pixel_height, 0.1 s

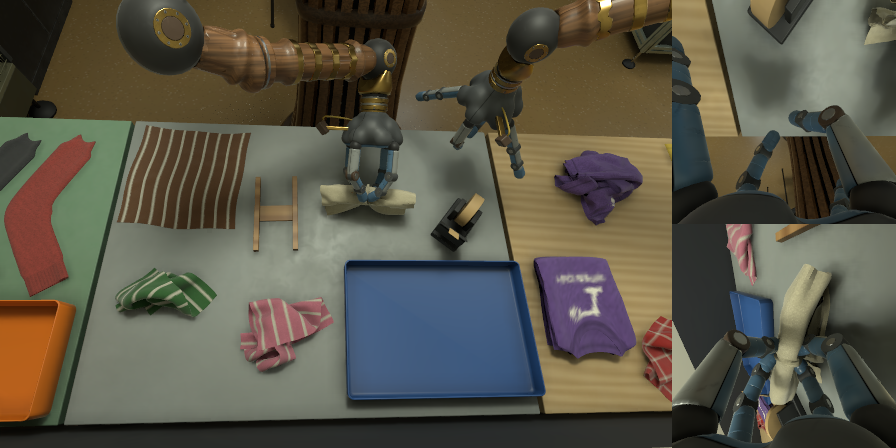R 124 724 366, 0 60 -80, 69 57 43, 19, tips 0 -19 176, 21 9 175, 5 20 176, -15 -9 174. L 356 690 508, 0 100 0, -70 1 -71, 26, tips 0 23 179, 146 0 157, 0 -23 179, -146 0 158. Base. Camera 800, 6 93 37, 100 -7 0

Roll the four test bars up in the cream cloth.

R367191068502500500485t500517489i474491484m495472482r522509485 L464137110500500500499t500500500i500500500m500499500r499500500 B500500500
